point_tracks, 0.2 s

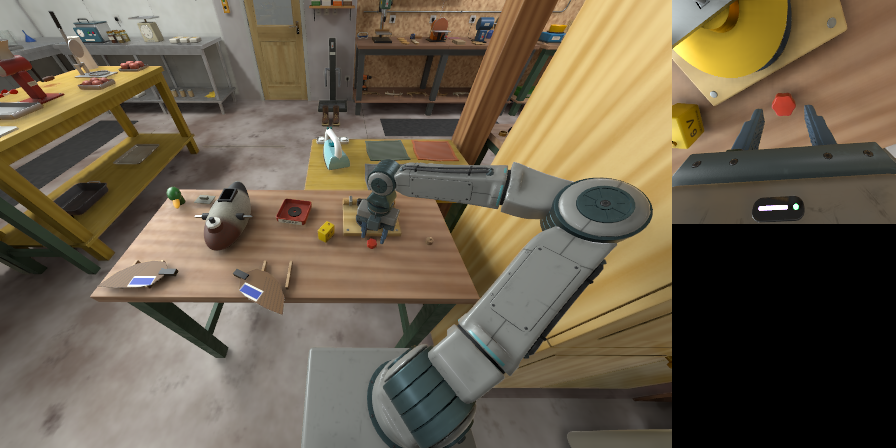R 118 39 708, -1 68 73, 91 30 -27, 50. Camera 601, 0 -68 -73
0: (377.9, 207.7, 0.620)
1: (361.9, 232.0, 0.718)
2: (383.1, 239.1, 0.699)

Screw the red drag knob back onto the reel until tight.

0: (377.9, 208.2, 0.622)
1: (361.9, 232.3, 0.719)
2: (383.1, 239.4, 0.700)
